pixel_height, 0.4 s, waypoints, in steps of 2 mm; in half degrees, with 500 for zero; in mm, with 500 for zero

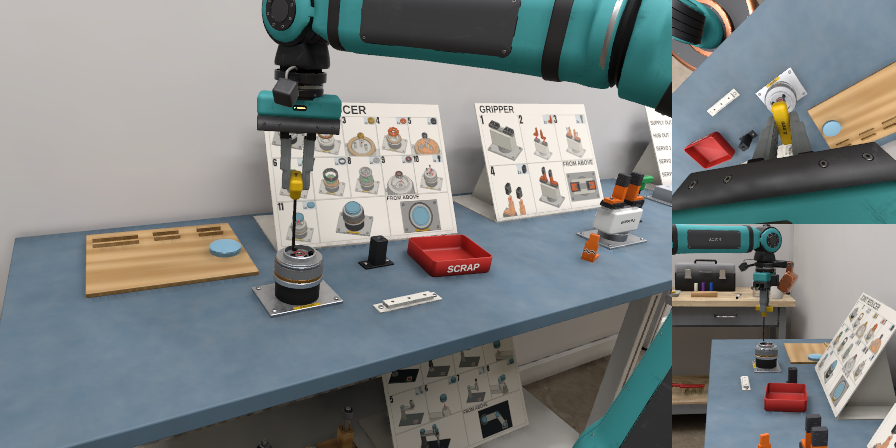R -41 206 677, 1 100 0, -100 1 -9, 17. Camera 1258, 3 37 93, 100 -8 0

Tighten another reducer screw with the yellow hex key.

R295180525500384500492
